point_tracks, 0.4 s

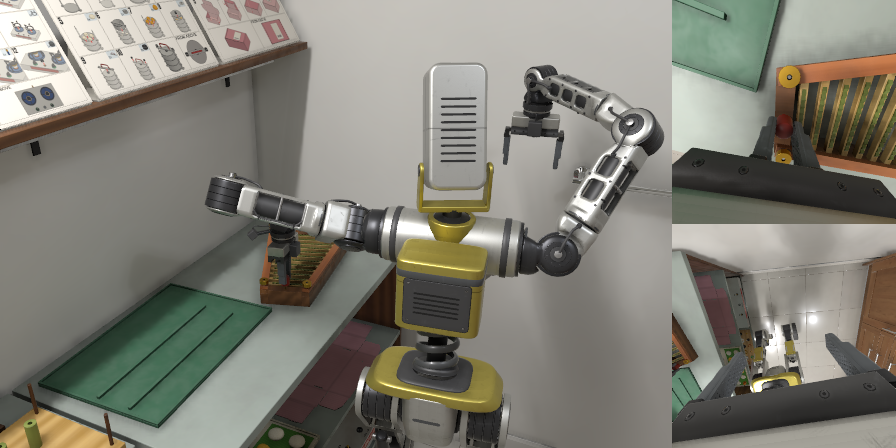R 492 -158 1575, 1 91 42, 95 12 -28, 110. L -144 151 1756, 1 91 42, 31 -40 86, 22. Base. Camera 960, -1 -91 -42
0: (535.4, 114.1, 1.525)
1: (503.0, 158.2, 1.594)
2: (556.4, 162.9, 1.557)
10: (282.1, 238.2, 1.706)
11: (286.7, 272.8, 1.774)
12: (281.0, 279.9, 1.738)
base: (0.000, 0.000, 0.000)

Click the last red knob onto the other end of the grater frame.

10: (282.2, 240.4, 1.709)
11: (285.4, 276.7, 1.768)
12: (282.7, 280.1, 1.751)
